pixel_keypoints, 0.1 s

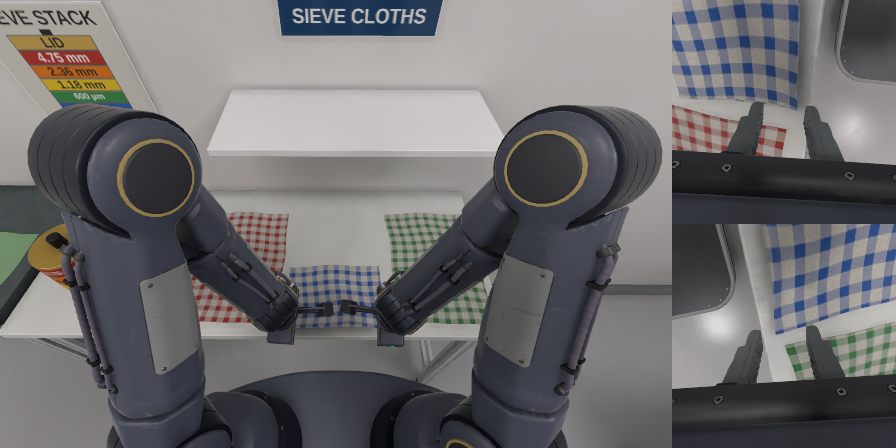R 110 226 693, 1 41 91, 5 -91 40, 41. L -105 223 697, 0 41 91, -5 91 -40, 38. Base. Head 0 52. Camera 748, 0 -61 -79

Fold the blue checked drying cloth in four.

R554626505545661500548621503 L446614515451652506457610513 B500500500
